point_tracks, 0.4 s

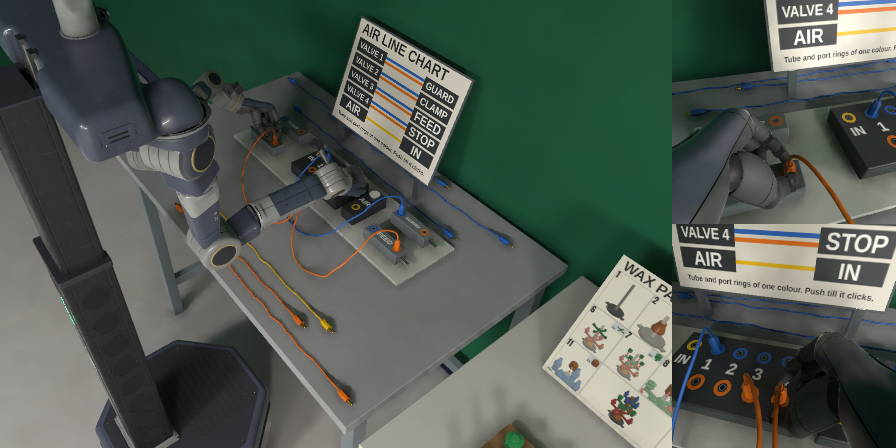R 8 -104 1623, -33 24 91, 84 -37 40, 13, tips 15 27 124, 16 67 125, 6 43 74, -10 40 65, -22 39 59. L -184 -259 1781, 39 88 28, -73 48 -49, 3, tips 15 -35 124, 16 -60 125, 7 -45 63, -10 -44 55, -22 -42 50. Base. Camera 1980, 1 -72 -70
0: (353.9, 169.9, 1.514)
1: (332.8, 186.4, 1.617)
2: (343.1, 182.2, 1.630)
3: (0.015, 0.027, 0.124)
4: (0.016, 0.067, 0.125)
5: (0.006, 0.043, 0.074)
6: (-0.010, 0.040, 0.065)
7: (-0.022, 0.039, 0.059)
10: (255.5, 97.2, 1.748)
11: (269.7, 136.8, 1.776)
12: (275.7, 133.7, 1.787)
13: (0.015, -0.035, 0.124)
14: (0.016, -0.060, 0.125)
15: (0.007, -0.045, 0.063)
16: (-0.010, -0.044, 0.055)
17: (-0.022, -0.042, 0.050)
base: (0.000, 0.000, 0.000)

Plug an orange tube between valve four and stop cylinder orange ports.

0: (353.9, 170.0, 1.514)
1: (334.1, 185.9, 1.619)
2: (341.7, 182.8, 1.628)
3: (0.015, 0.031, 0.124)
4: (0.016, 0.059, 0.125)
6: (-0.010, 0.040, 0.066)
7: (-0.021, 0.039, 0.058)
10: (255.5, 97.3, 1.748)
11: (270.1, 136.7, 1.777)
12: (275.4, 134.0, 1.787)
13: (0.016, -0.047, 0.120)
14: (0.018, -0.048, 0.121)
15: (0.007, -0.045, 0.062)
16: (-0.010, -0.043, 0.055)
17: (-0.021, -0.041, 0.051)
